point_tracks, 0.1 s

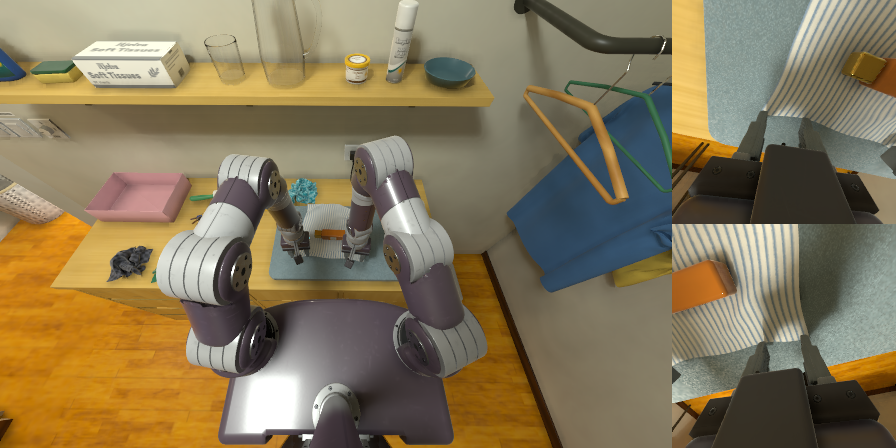R 69 123 848, 0 53 85, 99 12 -7, 46. L -139 111 855, 0 54 84, 100 -7 4, 46. Base. Head 0 57. Camera 1725, 0 -54 -84
0: (355.7, 240.7, 0.747)
1: (344.4, 254.4, 0.851)
2: (361.8, 256.6, 0.846)
10: (293.8, 236.9, 0.753)
11: (307.4, 251.5, 0.856)
12: (289.9, 252.8, 0.853)
base: (0.000, 0.000, 0.000)
head: (0.001, 1.000)

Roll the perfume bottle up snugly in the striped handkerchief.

0: (355.4, 241.7, 0.755)
1: (344.2, 255.1, 0.858)
2: (361.5, 257.3, 0.854)
10: (294.4, 237.8, 0.761)
11: (307.8, 252.1, 0.863)
12: (290.5, 253.4, 0.861)
